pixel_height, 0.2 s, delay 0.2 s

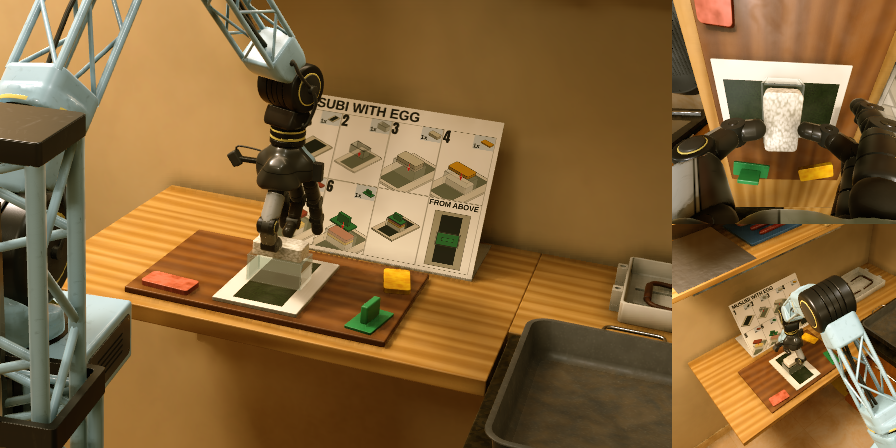R -40 720 1786, 1 100 2, 32 -2 95, 39, tips 0 -35 158, 30 95 176, 0 27 161, -30 97 176. Base. Camera 812, 3 36 93, 100 -7 0

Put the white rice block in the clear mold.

R280247078500500500485t500506498i500500500m500490496r500500500 B500500500
